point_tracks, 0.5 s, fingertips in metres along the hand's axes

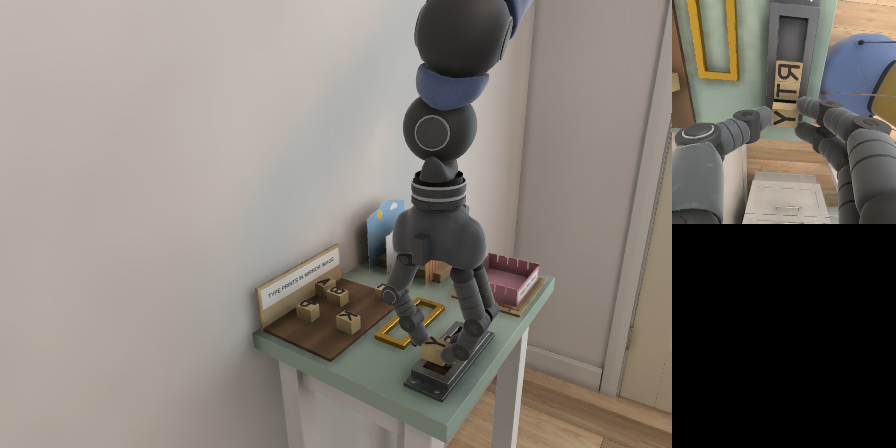R 126 142 596, 6 93 35, 80 17 -58, 24, tips 0 -24 176, 15 23 178, -15 24 178. Camera 409, -5 -93 -36
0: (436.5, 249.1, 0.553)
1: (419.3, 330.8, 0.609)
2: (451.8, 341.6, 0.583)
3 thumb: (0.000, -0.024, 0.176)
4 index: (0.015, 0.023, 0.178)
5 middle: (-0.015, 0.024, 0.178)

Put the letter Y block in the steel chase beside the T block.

0: (437.1, 256.5, 0.560)
1: (425.6, 338.8, 0.610)
2: (447.0, 345.9, 0.593)
3 thumb: (0.000, -0.017, 0.174)
4 index: (0.015, 0.018, 0.176)
5 middle: (-0.015, 0.019, 0.176)
